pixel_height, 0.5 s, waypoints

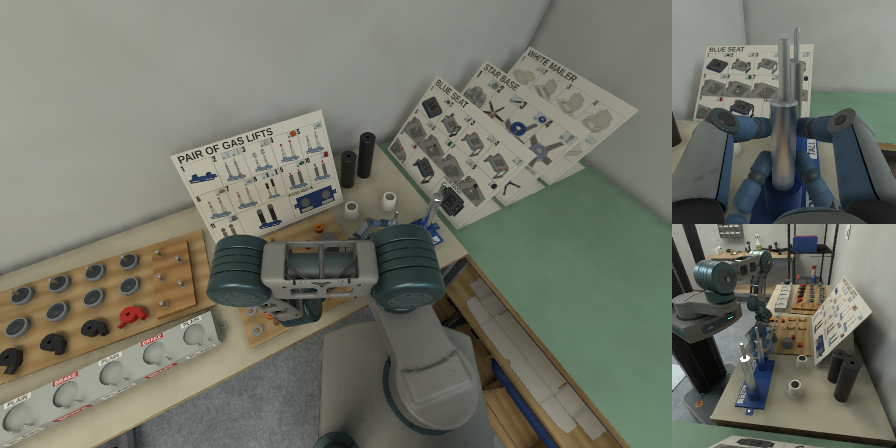R 147 684 413, 80 2 60, 41 71 -58, 37, tips 0 -28 156, 28 0 156, 0 28 157, -29 0 156. Base. Head 1 57. Camera 786, 0 84 55, 100 0 0

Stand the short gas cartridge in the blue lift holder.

R389233102500500500517t500490501i510500501m500511501r490500500 B500500500 E500500
